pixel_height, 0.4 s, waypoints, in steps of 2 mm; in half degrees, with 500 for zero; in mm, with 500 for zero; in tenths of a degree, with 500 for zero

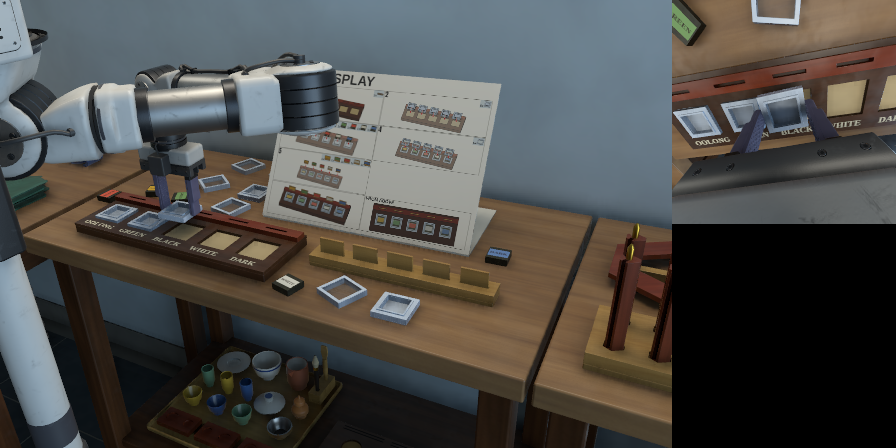R -312 510 1085, 0 100 0, 91 0 -42, 57. Base. Camera 1377, -2 46 89, 100 4 0

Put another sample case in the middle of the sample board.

R179214428500507500491 B500500500
